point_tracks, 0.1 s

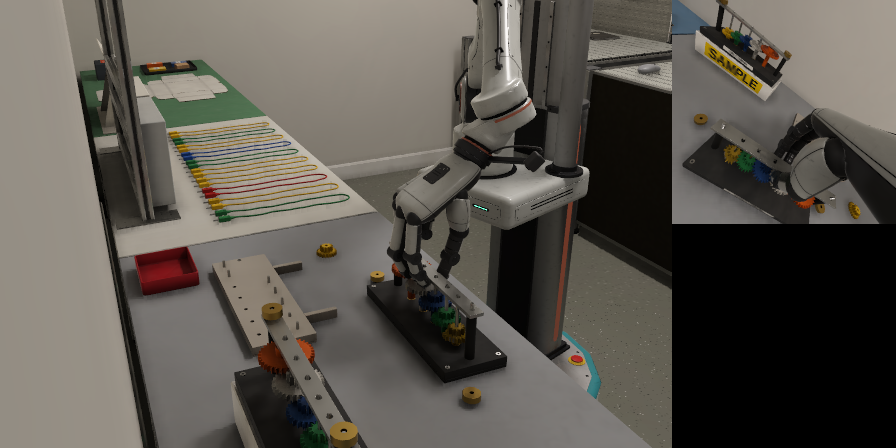R 159 79 1160, 3 91 41, -94 17 -31, 19, tips 22 46 176, 34 86 178, 9 86 178, -14 57 89, -30 56 80. Base. Camera 1452, -3 -92 -40
0: (432.2, 203.7, 1.111)
1: (440.9, 268.1, 1.166)
2: (419.9, 272.6, 1.154)
3: (0.022, 0.046, 0.176)
4: (0.034, 0.086, 0.178)
5: (0.009, 0.086, 0.178)
6: (-0.014, 0.057, 0.089)
7: (-0.030, 0.056, 0.080)
base: (0.000, 0.000, 0.000)

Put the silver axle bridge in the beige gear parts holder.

0: (432.3, 199.9, 1.109)
1: (437.0, 265.5, 1.161)
2: (424.0, 268.2, 1.154)
3: (0.023, 0.059, 0.173)
4: (0.033, 0.080, 0.176)
5: (0.008, 0.079, 0.175)
6: (-0.014, 0.058, 0.085)
7: (-0.029, 0.057, 0.078)
